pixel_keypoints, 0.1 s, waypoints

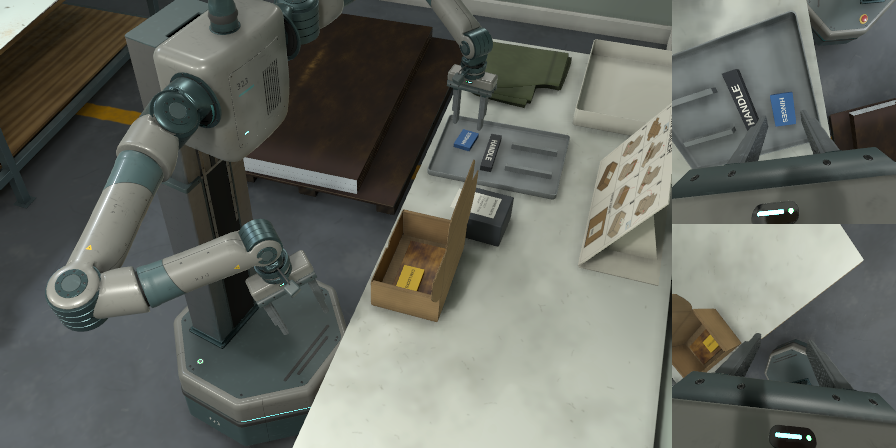R -68 195 1658, 28 62 73, -88 47 -6, 84. L 380 -295 2268, 4 71 71, -88 -31 36, 62. Base. Camera 2290, -4 -71 -71

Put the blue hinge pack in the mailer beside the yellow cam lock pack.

R448589500488619500445655500 L632317516614360516643373514 B500501500
